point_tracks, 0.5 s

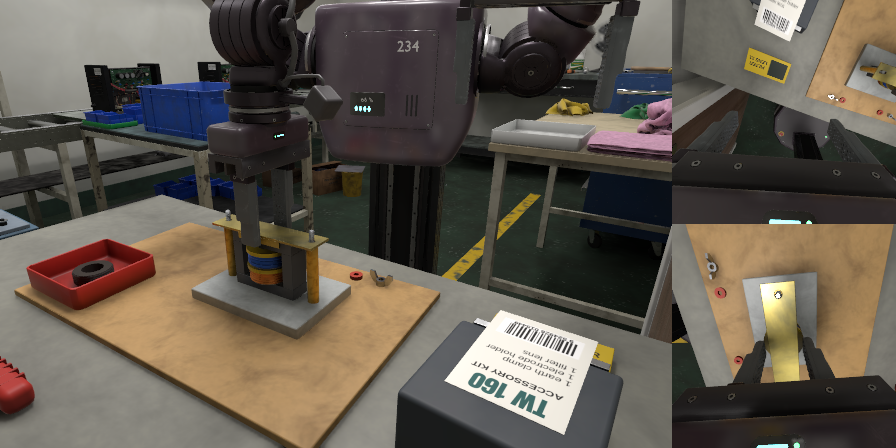R -79 3 510, 0 93 37, -54 31 -78, 44. L 180 -122 413, 1 93 37, -94 -12 32, 110. Base. Camera 288, -1 -93 -36
0: (259.4, 119.5, 0.466)
1: (284.0, 217.4, 0.536)
2: (246.8, 235.3, 0.485)
10: (550.6, -59.2, 0.369)
11: (456.6, 89.6, 0.434)
12: (608.2, 92.9, 0.393)
base: (0.000, 0.000, 0.000)

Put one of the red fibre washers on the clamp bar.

0: (263.2, 95.3, 0.500)
1: (285.9, 190.4, 0.569)
2: (251.3, 204.4, 0.519)
10: (551.0, -59.2, 0.369)
11: (457.0, 89.7, 0.434)
12: (608.6, 92.9, 0.393)
